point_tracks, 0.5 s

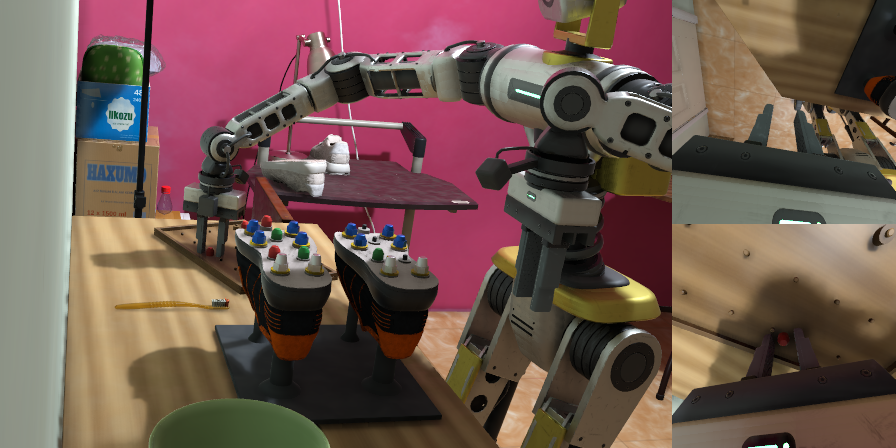R -246 48 1665, -12 95 28, 96 18 -20, 29. L 211 74 908, -12 95 29, -26 -31 92, 30. Base. Camera 1350, 12 -95 -28
0: (214.8, 188.4, 1.631)
1: (198.4, 244.9, 1.670)
2: (221.5, 249.6, 1.660)
10: (553.9, 183.8, 0.874)
11: (521.2, 282.9, 0.931)
12: (543.2, 301.0, 0.885)
base: (0.000, 0.000, 0.000)

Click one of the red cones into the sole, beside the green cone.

0: (215.0, 186.9, 1.630)
1: (205.2, 244.8, 1.666)
2: (214.7, 246.7, 1.662)
10: (553.9, 183.8, 0.874)
11: (521.2, 282.9, 0.931)
12: (543.3, 301.0, 0.885)
